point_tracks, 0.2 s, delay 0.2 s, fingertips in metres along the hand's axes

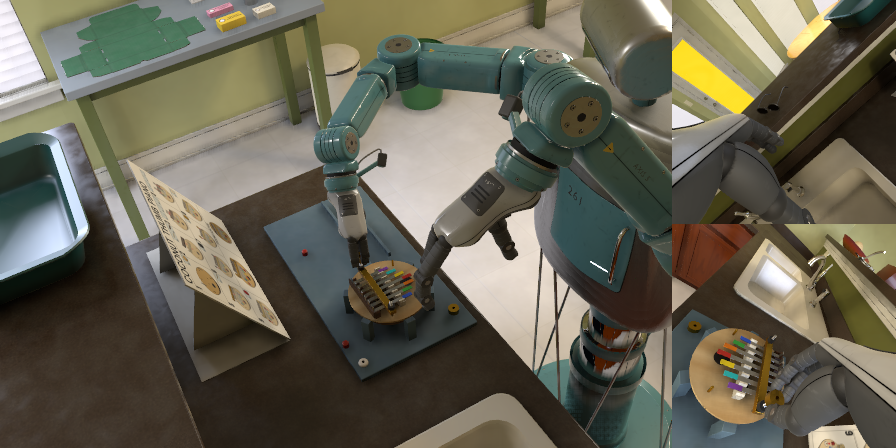R 45 59 1401, 11 72 69, 7 68 -73, 14, tips 15 33 124, 24 63 125, 6 61 125. L 150 55 812, 13 72 68, 89 -39 24, 96, tips 15 12 123, 21 -106 124, 4 -106 125. Base. Camera 1137, -13 -72 -68
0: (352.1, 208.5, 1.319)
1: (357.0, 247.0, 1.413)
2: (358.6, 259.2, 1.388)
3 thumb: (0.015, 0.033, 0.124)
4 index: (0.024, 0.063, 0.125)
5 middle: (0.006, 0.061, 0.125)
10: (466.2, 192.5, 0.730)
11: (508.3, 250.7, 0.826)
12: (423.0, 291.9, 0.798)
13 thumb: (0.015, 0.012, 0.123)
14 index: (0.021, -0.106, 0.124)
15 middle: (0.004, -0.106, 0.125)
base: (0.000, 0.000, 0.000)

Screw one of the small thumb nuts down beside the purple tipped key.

0: (353.7, 212.3, 1.326)
1: (357.8, 253.1, 1.415)
2: (358.8, 260.3, 1.401)
3 thumb: (0.015, 0.041, 0.121)
4 index: (0.023, 0.058, 0.123)
5 middle: (0.006, 0.057, 0.123)
10: (466.1, 192.5, 0.730)
11: (508.1, 250.6, 0.826)
12: (422.8, 291.9, 0.798)
